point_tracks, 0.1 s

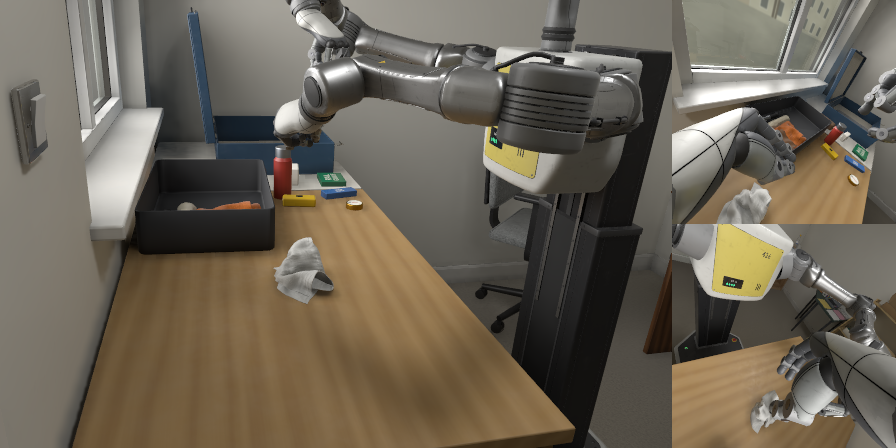R -21 -303 1178, -11 90 41, 74 35 -57, 40, tips 14 23 134, 26 79 135, 7 79 136, -11 44 71. L -50 -172 1091, 28 32 91, 95 3 -30, 0, tips 17 -44 135, 26 -56 136, 7 -55 136, -11 -43 71. Base. Camera 551, 5 -93 -36
0: (331.5, 23.3, 1.129)
1: (315.3, 79.3, 1.196)
2: (335.7, 85.0, 1.161)
3: (0.014, 0.023, 0.134)
4: (0.026, 0.079, 0.135)
5: (0.007, 0.079, 0.136)
6: (-0.011, 0.044, 0.071)
10: (288.3, 105.8, 0.982)
11: (314.4, 136.7, 1.088)
12: (305.0, 136.8, 1.094)
13: (0.017, -0.044, 0.135)
14: (0.026, -0.056, 0.136)
15: (0.007, -0.055, 0.136)
16: (-0.011, -0.043, 0.071)
base: (0.000, 0.000, 0.000)

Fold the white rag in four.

0: (331.2, 23.1, 1.148)
1: (315.7, 78.1, 1.217)
2: (335.3, 83.9, 1.179)
10: (295.9, 95.9, 0.985)
11: (318.1, 134.3, 1.087)
12: (308.5, 134.7, 1.092)
13: (0.019, -0.059, 0.129)
14: (0.024, -0.048, 0.133)
15: (0.006, -0.048, 0.132)
16: (-0.011, -0.043, 0.069)
